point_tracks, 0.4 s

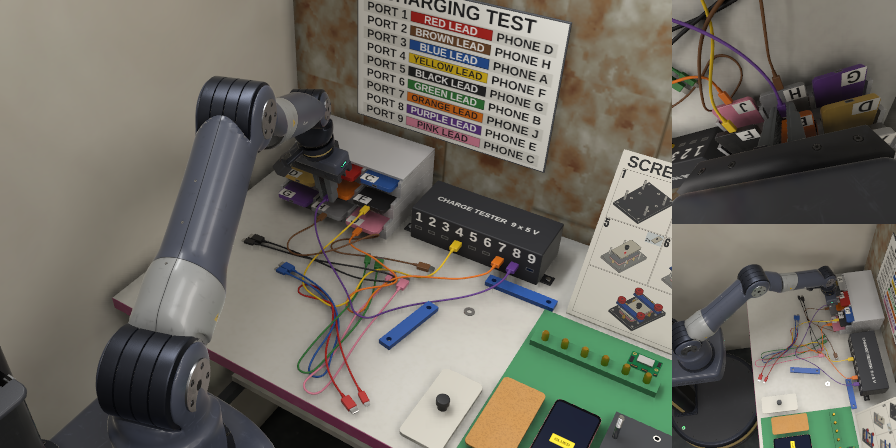R -15 -61 1543, 16 65 74, -82 -33 46, 11. Base. Camera 980, -2 -78 -62
0: (317.1, 149.3, 1.454)
1: (333.7, 194.8, 1.536)
2: (321.2, 190.1, 1.551)
base: (0.000, 0.000, 0.000)

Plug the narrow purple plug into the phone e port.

0: (316.0, 151.0, 1.454)
1: (330.7, 195.5, 1.539)
2: (322.6, 192.4, 1.548)
